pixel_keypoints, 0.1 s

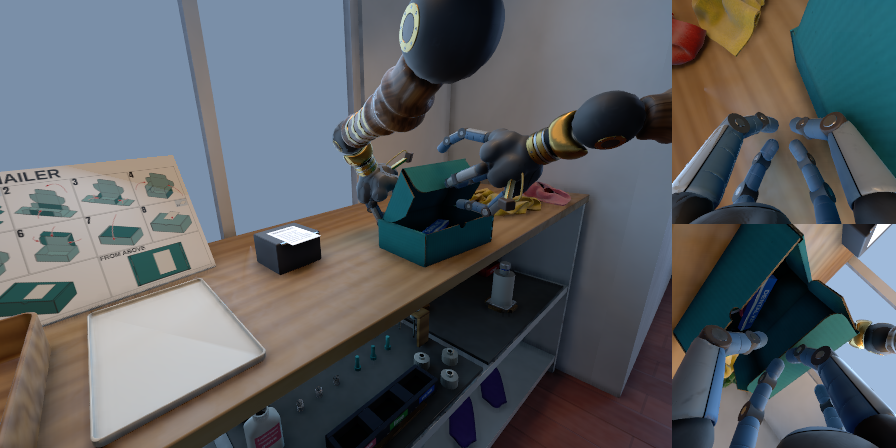R 275 -93 699, -44 21 87, -28 -96 9, 113, tips 0 -46 179, 13 4 179, 0 87 179, -13 0 179. L 177 -18 893, 52 69 51, 74 -7 -67, 30, tips 0 25 179, 24 0 179, 0 -25 179, -25 0 178. Base. Camera 305, -6 -95 -30

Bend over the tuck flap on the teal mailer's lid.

R666408503627478502610400503t500499500i495492499m500500500r499499501 L541443500568488497551490503t500501500i500500500m500500500r500500500 B500500500
